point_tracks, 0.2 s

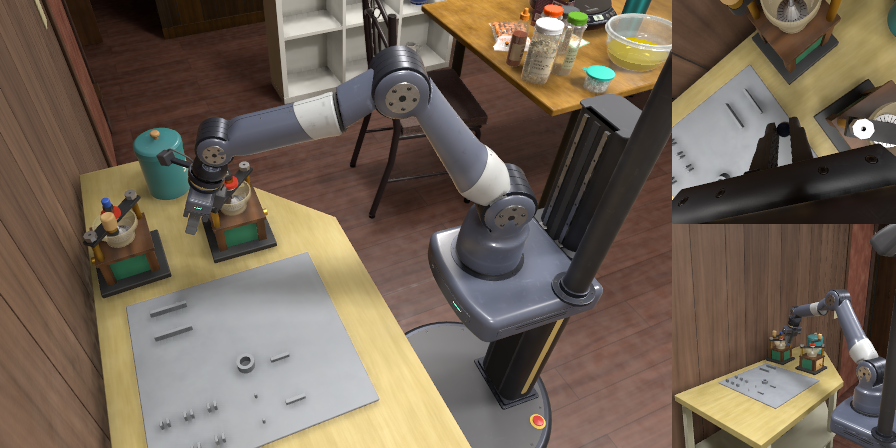R -297 1 1103, -37 66 66, -2 -71 70, 16. Base. Camera 977, -1 -70 -71
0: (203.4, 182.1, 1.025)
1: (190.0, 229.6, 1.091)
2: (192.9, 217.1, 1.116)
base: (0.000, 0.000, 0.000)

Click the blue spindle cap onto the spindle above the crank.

0: (214.8, 156.6, 1.043)
1: (201.1, 200.8, 1.117)
2: (203.2, 194.3, 1.131)
